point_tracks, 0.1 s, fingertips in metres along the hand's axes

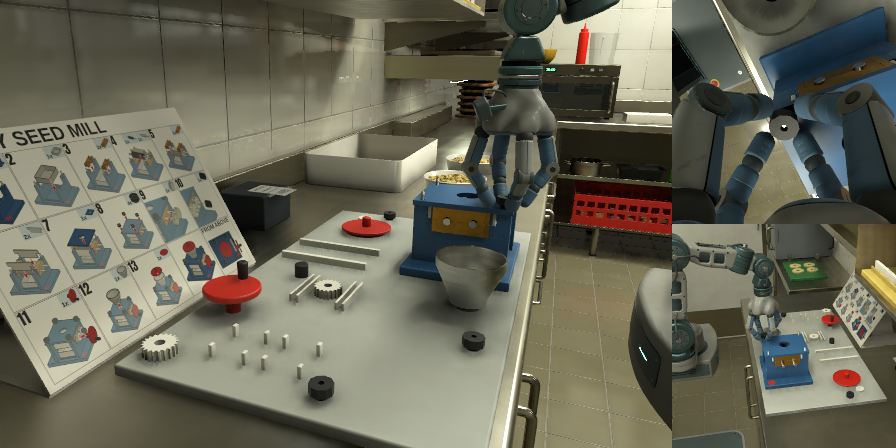R 257 -42 800, -1 95 30, -1 -30 95, 32, tips 0 -26 157, 26 0 157, 0 26 158, -26 0 157. Base. Camera 1199, 1 -95 -30
0: (514.4, 114.0, 0.765)
1: (511.5, 199.4, 0.775)
2: (500.4, 190.7, 0.825)
3 thumb: (0.000, -0.026, 0.157)
4 index: (0.026, 0.000, 0.157)
5 middle: (0.000, 0.026, 0.158)
6 ring: (-0.026, 0.000, 0.157)
base: (0.000, 0.000, 0.000)

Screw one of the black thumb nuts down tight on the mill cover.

0: (514.5, 114.0, 0.765)
1: (519.7, 198.9, 0.779)
2: (492.7, 191.2, 0.822)
3 thumb: (0.000, -0.025, 0.157)
